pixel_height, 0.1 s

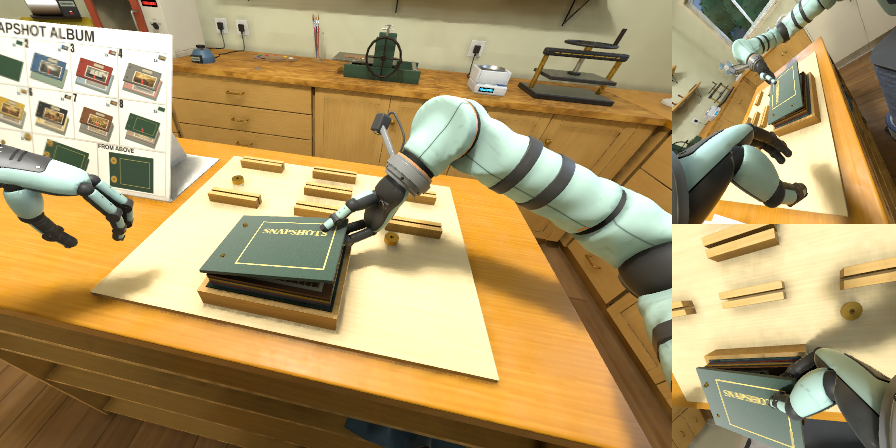R 4 250 269, -89 19 -41, 18 98 4, 0, tips 12 31 104, 18 43 105, 5 41 105. L -281 234 230, 0 100 0, -91 0 -41, 36, tips 13 -15 104, 20 -63 105, 6 -64 105. Base. Head -10 23. Camera 336, 4 66 75, 100 -6 0

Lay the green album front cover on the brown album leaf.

R327230086501499500500t500499500m500500500 L092233101500500500499t500500500i500500500m500501500 B500500500 E500500
